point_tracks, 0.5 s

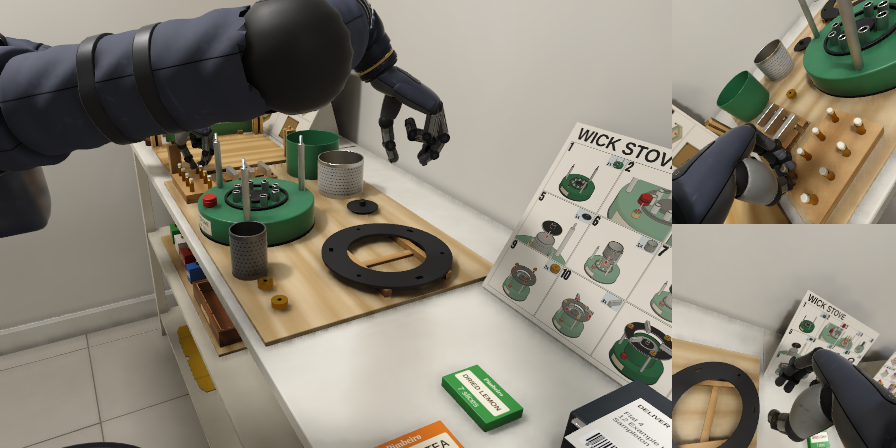R 110 -106 804, -2 90 44, 100 1 4, 29, tips 15 24 125, 24 69 125, 6 69 126, -10 40 66, -21 39 60. L -330 -143 1261, -2 90 44, -99 3 -10, 0, tips 16 -40 124, 24 -56 126, 6 -54 125, -10 -41 63, -21 -39 57. Base. Camera 479, 2 -90 -43
0: (415.1, 71.6, 0.752)
1: (391.9, 152.7, 0.804)
2: (424.2, 153.1, 0.805)
3: (0.015, 0.024, 0.125)
4: (0.024, 0.069, 0.125)
5: (0.006, 0.069, 0.126)
6: (-0.010, 0.040, 0.066)
7: (-0.021, 0.039, 0.060)
10: (190.6, 112.7, 1.208)
11: (191.3, 162.9, 1.260)
12: (200.0, 162.8, 1.262)
13: (0.016, -0.040, 0.124)
14: (0.024, -0.056, 0.126)
15: (0.006, -0.054, 0.125)
16: (-0.010, -0.041, 0.063)
17: (-0.021, -0.039, 0.057)
base: (0.000, 0.000, 0.000)

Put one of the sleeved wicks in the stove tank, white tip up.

5: (0.006, 0.068, 0.126)
10: (198.4, 96.3, 1.187)
11: (199.3, 148.1, 1.239)
12: (208.1, 147.9, 1.241)
13: (0.015, -0.045, 0.122)
14: (0.023, -0.051, 0.124)
15: (0.006, -0.051, 0.123)
16: (-0.010, -0.041, 0.058)
17: (-0.021, -0.041, 0.053)
